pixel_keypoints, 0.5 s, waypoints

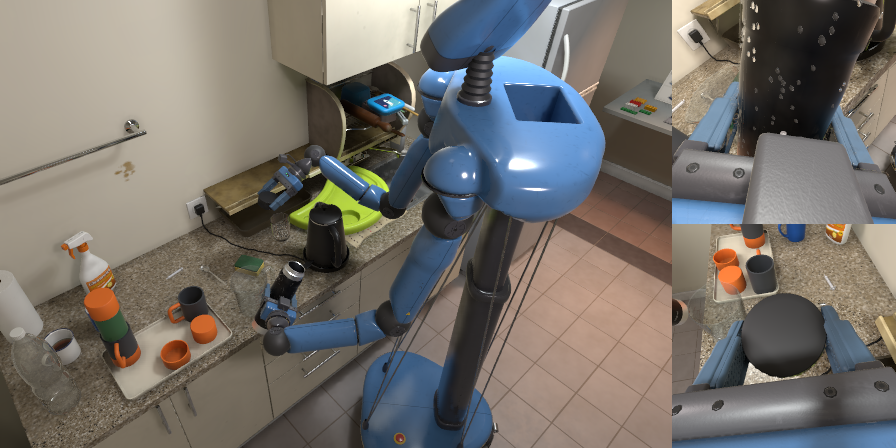R -235 -83 1654, -72 69 -6, -60 -59 53, 68. L -175 218 1486, -7 -44 90, 88 40 26, 76. Base. Camera 2167, 0 -76 -65

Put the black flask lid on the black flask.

R465465424453517407433497386 L442638500456610499431596500 B500500500
